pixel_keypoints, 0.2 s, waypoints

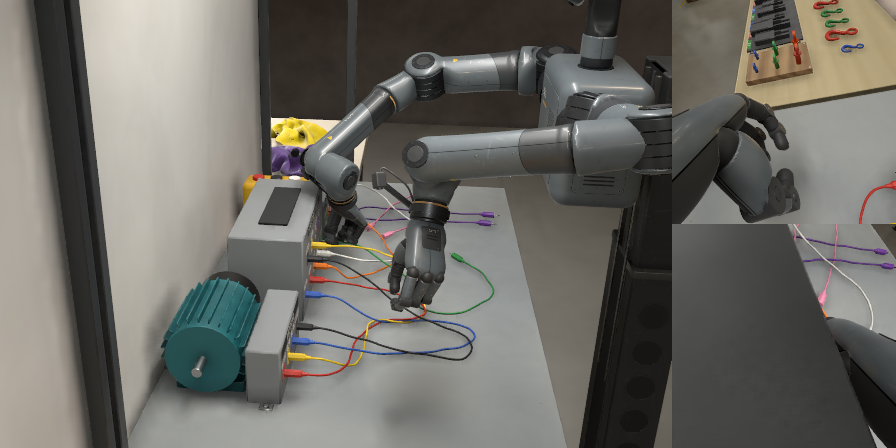R -4 51 1909, -35 87 34, 66 -3 75, 0, tips 11 38 105, 25 56 108, 6 45 63, -14 43 57. L 95 123 1326, -37 81 46, -19 -55 82, 10, tips 17 -28 108, 26 -65 109, 6 -44 75, -13 -41 67. Base. Camera 847, 1 -92 -40

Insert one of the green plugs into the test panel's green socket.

R511463497488530500495530499t509520488i498479485m500501499r500500500 L588525500554604502560623499t500500500i500500500m500500500r500500500 B500500500
